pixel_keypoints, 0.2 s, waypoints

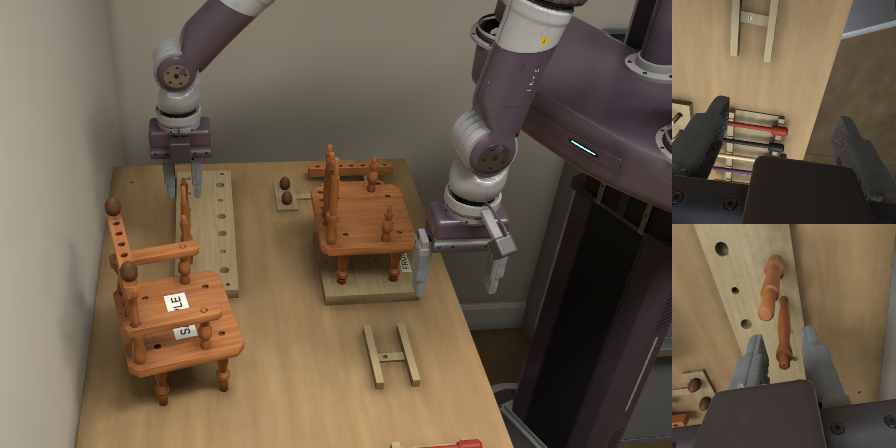R -252 -60 1343, -5 79 61, -99 4 -14, 31. L 161 79 1095, -6 79 61, 99 -3 14, 90. Base. Camera 925, 6 -79 -61

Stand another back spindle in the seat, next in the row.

R344352501354445499342446502 L631480500 B500500500
